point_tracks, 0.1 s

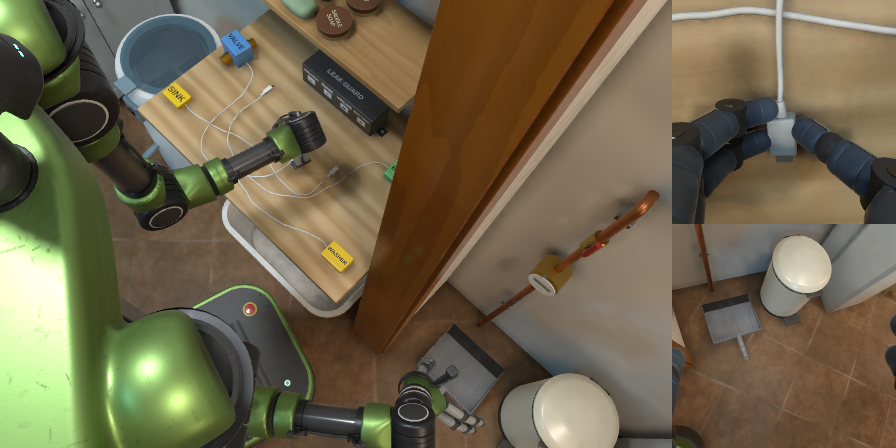R 231 339 1085, 63 22 75, 47 66 -59, 126, tips 0 -75 146, 12 74 147, -12 74 147. L -108 -175 1413, -2 36 93, -55 -78 29, 10, tips 0 13 144, 12 -12 145, -12 -14 146. Base. Camera 1271, 2 -36 -93
0: (420.1, 393.3, 0.995)
1: (429.8, 362.8, 1.128)
2: (473.2, 424.5, 1.042)
3: (0.000, -0.075, 0.146)
4: (0.012, 0.074, 0.147)
5: (-0.012, 0.074, 0.147)
10: (290.8, 131.9, 1.300)
11: (290.5, 151.4, 1.417)
12: (296.5, 159.9, 1.408)
13: (0.000, 0.013, 0.144)
14: (0.012, -0.012, 0.145)
15: (-0.012, -0.014, 0.146)
base: (0.000, 0.000, 0.000)

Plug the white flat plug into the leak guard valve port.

0: (420.0, 393.3, 0.995)
1: (429.7, 362.8, 1.128)
2: (473.2, 424.6, 1.042)
10: (290.6, 129.9, 1.294)
11: (291.3, 151.1, 1.409)
12: (295.4, 156.8, 1.403)
13: (0.000, 0.000, 0.138)
14: (0.012, -0.003, 0.142)
15: (-0.012, -0.003, 0.142)
